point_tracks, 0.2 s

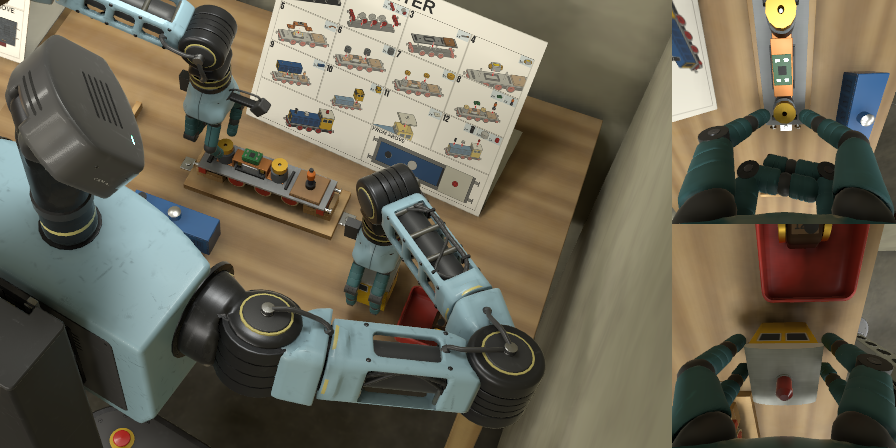R 58 78 1640, -5 53 84, -37 77 -51, 78, tips 18 -47 131, 19 47 131, -19 47 131, -19 -47 131. L -185 -135 1687, -5 53 84, -40 76 -51, 29, tips 19 23 131, 19 -22 131, -19 19 81, -19 -12 104. Base. Camera 1459, 6 -54 -84
0: (380.9, 233.2, 1.539)
1: (385.4, 249.8, 1.665)
2: (361.9, 302.8, 1.615)
3: (0.018, -0.047, 0.131)
4: (0.019, 0.047, 0.131)
5: (-0.019, 0.047, 0.131)
6: (-0.019, -0.047, 0.131)
10: (210.1, 84.3, 1.585)
11: (206.0, 146.2, 1.674)
12: (220.7, 123.0, 1.699)
13: (0.019, 0.023, 0.131)
14: (0.019, -0.022, 0.131)
15: (-0.019, 0.019, 0.081)
16: (-0.019, -0.012, 0.104)
base: (0.000, 0.000, 0.000)

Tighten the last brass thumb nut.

0: (380.9, 233.2, 1.539)
1: (385.4, 249.6, 1.665)
2: (361.9, 302.9, 1.615)
3: (0.018, -0.048, 0.131)
4: (0.019, 0.048, 0.131)
6: (-0.019, -0.046, 0.131)
10: (209.4, 90.0, 1.579)
11: (215.1, 152.8, 1.668)
12: (209.6, 127.5, 1.692)
15: (-0.019, 0.021, 0.085)
16: (-0.019, -0.021, 0.091)
